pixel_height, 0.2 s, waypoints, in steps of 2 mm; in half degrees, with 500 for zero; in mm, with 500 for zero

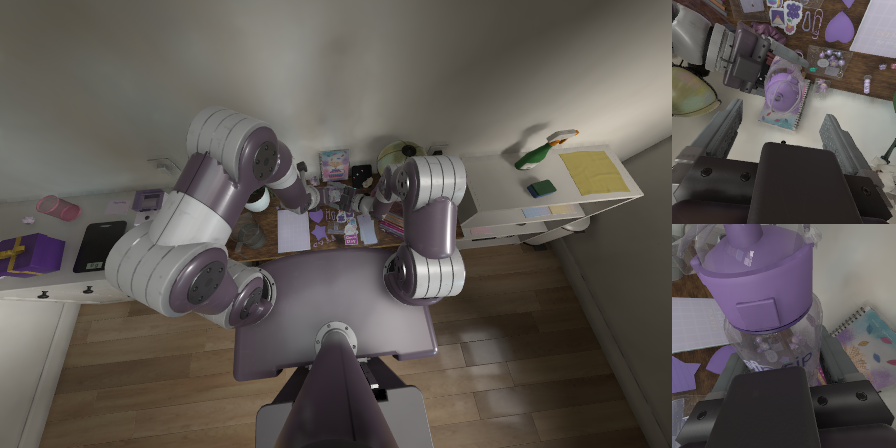R -25 812 467, -82 30 48, 25 -57 78, 71. L -48 682 386, 24 82 52, -97 22 9, 94. Camera 1736, 0 93 37, 100 0 0

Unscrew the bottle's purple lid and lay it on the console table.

R329192462500501500490 L324194513500500500487
